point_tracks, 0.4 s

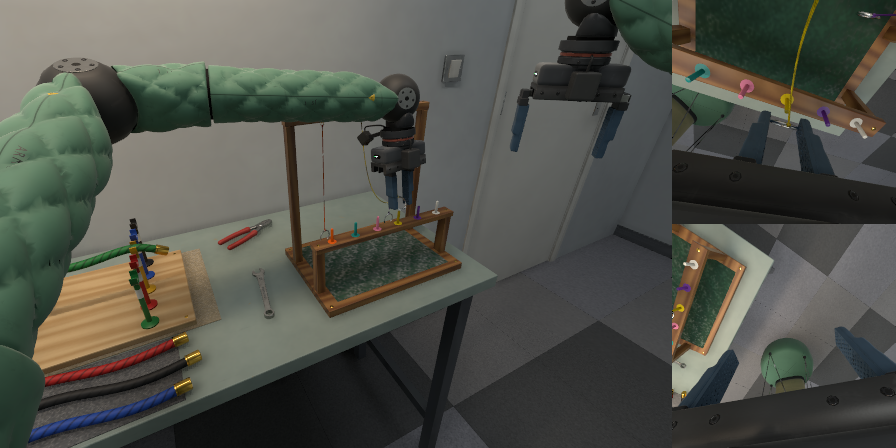R 356 -126 553, 0 87 49, 95 14 -26, 110. L 138 -49 735, 11 92 37, 82 -29 49, 31. Camera 490, 0 -87 -49
0: (580.8, 63.6, 0.494)
1: (511.2, 142.0, 0.570)
2: (601.6, 148.7, 0.536)
10: (397.1, 143.7, 0.690)
11: (407.8, 197.0, 0.747)
12: (390.5, 203.2, 0.722)

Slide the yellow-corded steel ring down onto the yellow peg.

0: (580.8, 63.7, 0.494)
1: (511.2, 142.0, 0.570)
2: (601.6, 148.7, 0.536)
10: (396.6, 151.7, 0.700)
11: (406.4, 204.0, 0.756)
12: (390.9, 209.7, 0.733)
